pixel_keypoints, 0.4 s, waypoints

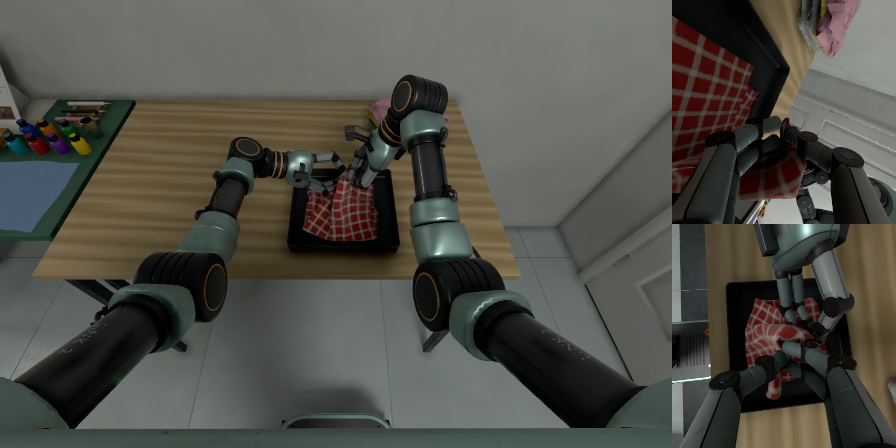R 44 -100 718, -40 45 80, 5 -86 51, 0, tips 0 -5 142, 12 7 145, -12 6 144. L 16 -117 775, 89 8 45, 32 -80 -50, 3, tips 0 9 143, 12 -11 145, -12 -11 145. Base. Head 0 54. Camera 1478, 0 -58 -81

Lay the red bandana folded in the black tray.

R546381500t500518489i500483492m500485492 L459415500506422502504431498t500501501i500501500m500501500 B500500500 E500500
